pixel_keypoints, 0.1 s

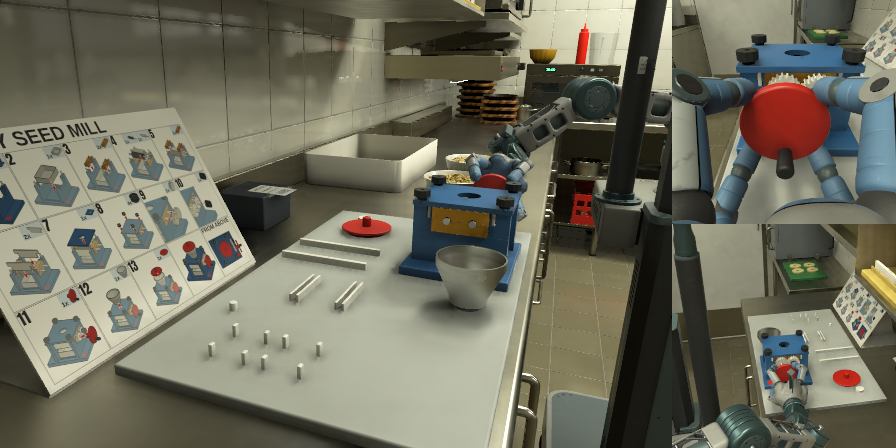R 298 -57 1009, -40 33 -86, -64 57 52, 72, tips 0 -45 157, 46 0 157, 0 46 157, -44 0 157. Base. Camera 1199, 1 -95 -30

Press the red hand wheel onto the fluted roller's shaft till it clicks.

R663435497671436499639473490t500529490i454504478m500454478r545504479 B500500500
